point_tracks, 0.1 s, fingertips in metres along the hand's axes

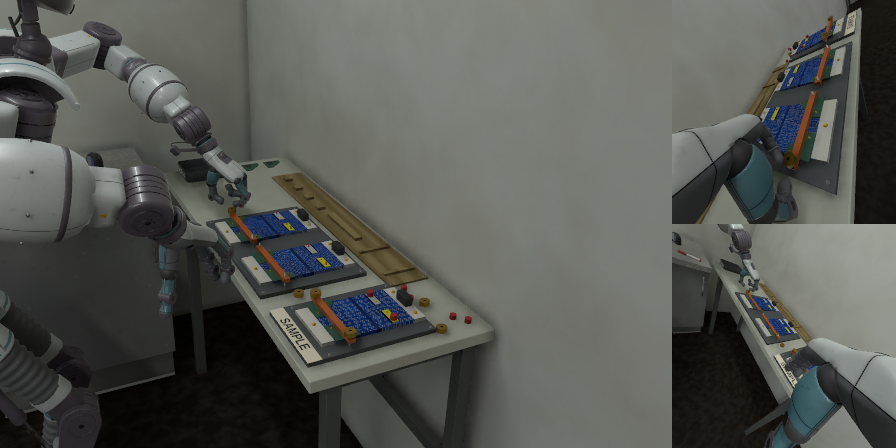R -256 119 1220, -2 90 43, 49 -36 79, 119, tips 21 -14 152, 30 130 154, 6 130 155. L -308 -55 1963, -3 86 51, -94 -20 27, 15, tips 24 -32 134, 26 -81 135, 9 -54 93. Base. Camera 824, 2 -91 -42
0: (187.7, 229.1, 1.168)
1: (165.8, 307.1, 1.165)
2: (216.9, 273.0, 1.275)
3 thumb: (0.021, -0.014, 0.152)
4 index: (0.030, 0.130, 0.154)
5 middle: (0.006, 0.130, 0.155)
10: (226.4, 166.8, 1.901)
11: (223.1, 202.9, 1.967)
12: (233.9, 205.2, 1.958)
13 thumb: (0.024, -0.032, 0.134)
14 index: (0.026, -0.081, 0.135)
15 middle: (0.009, -0.054, 0.093)
base: (0.000, 0.000, 0.000)

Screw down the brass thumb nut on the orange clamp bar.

0: (188.0, 229.4, 1.168)
1: (166.2, 307.3, 1.165)
2: (217.2, 273.2, 1.275)
10: (227.3, 169.5, 1.890)
11: (223.3, 205.6, 1.957)
12: (234.9, 208.1, 1.947)
13 thumb: (0.024, -0.033, 0.133)
14 index: (0.025, -0.086, 0.137)
